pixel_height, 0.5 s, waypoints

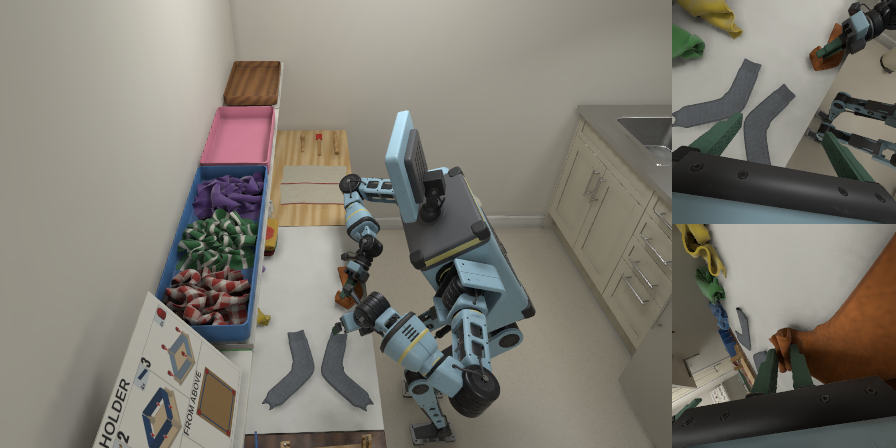R 52 1315 1241, -47 59 -66, 36 81 47, 18. L 72 1137 954, -19 86 47, 92 -1 39, 110. Base. Camera 1348, 1 62 78, 100 -2 0

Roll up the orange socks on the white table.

R346290043501500499509 L353324211 B500499500
